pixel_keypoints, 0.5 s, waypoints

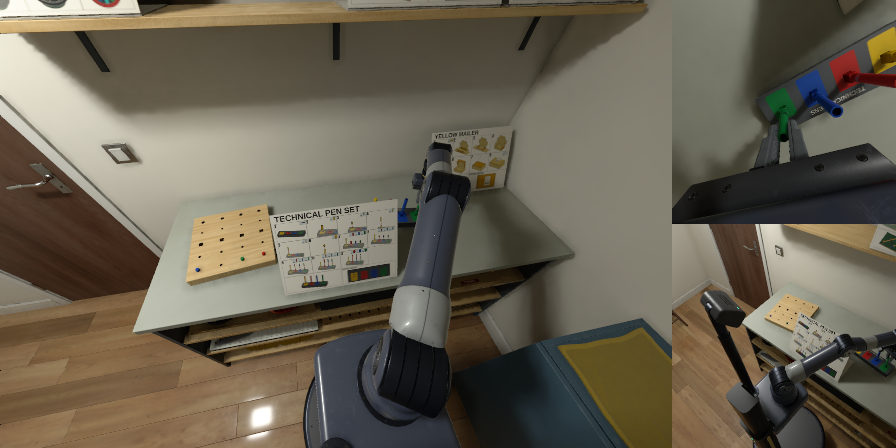R 362 -101 953, 1 65 76, -99 -10 10, 14. Base. Head -9 49. Camera 1598, 0 -65 -76

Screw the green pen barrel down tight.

R592429500589463502578464498 B500500500
